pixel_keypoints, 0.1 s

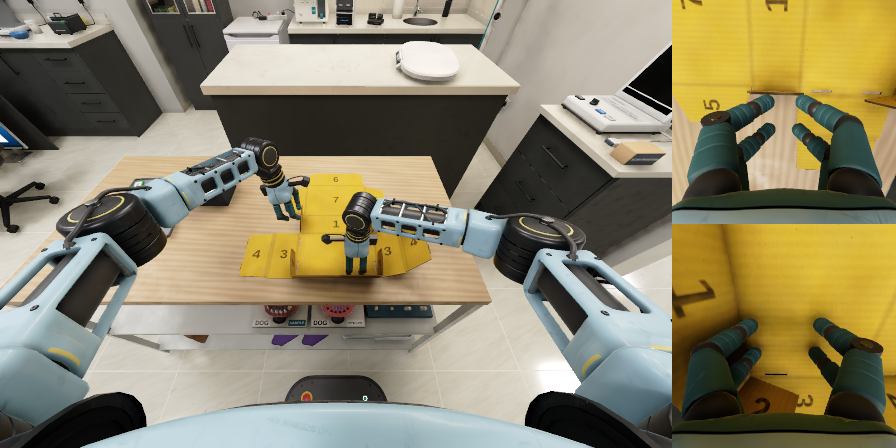R 53 108 683, -1 62 79, -2 -79 62, 57, tips 19 -35 131, 19 39 132, -19 37 131, -19 -35 131. L -136 -37 714, 20 59 79, 2 80 -60, 21, tips 18 20 131, 19 -18 129, -19 -18 131, -19 18 131. Base. Head 0 52. Camera 622, 0 -62 -79

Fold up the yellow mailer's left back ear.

R520522520518571521516541512t500500501i500498500m500498500r500495501 L460456560469500555469489547t500495498i500503500m500507498r500494498 B500500500
